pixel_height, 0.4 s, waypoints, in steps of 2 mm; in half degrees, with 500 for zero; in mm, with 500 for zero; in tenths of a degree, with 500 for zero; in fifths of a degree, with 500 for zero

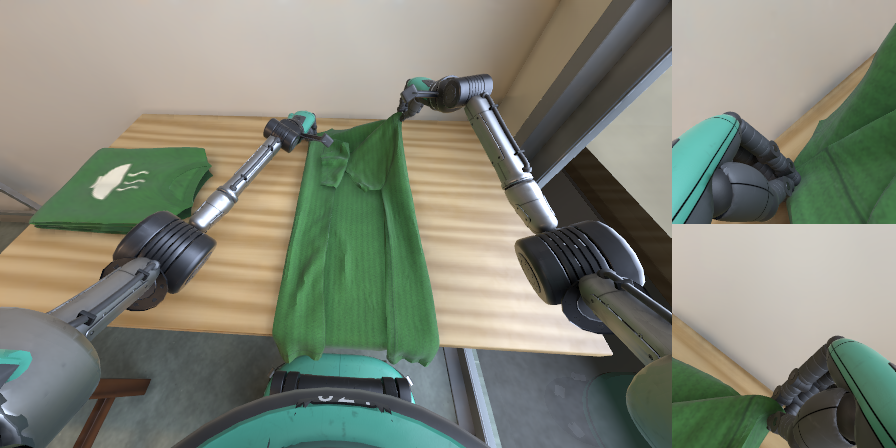R 182 338 607, -16 91 38, -14 -40 91, 0, tips 15 38 124, 21 51 126, 3 50 126, -13 47 122, -28 49 109. L -82 434 638, 6 89 45, -19 46 -87, 0, tips 14 -50 121, 22 -53 126, 4 -46 125, -12 -47 122, -28 -49 109. Base. Head 3 46. Camera 1248, -1 82 57, 100 1 0

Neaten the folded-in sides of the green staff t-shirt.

R399107458506502501500t507542475i497474486m502488492r500500500l500500500 L311135406504500499500t506469480i497524488m502511493r500500500l500500500 B500500500
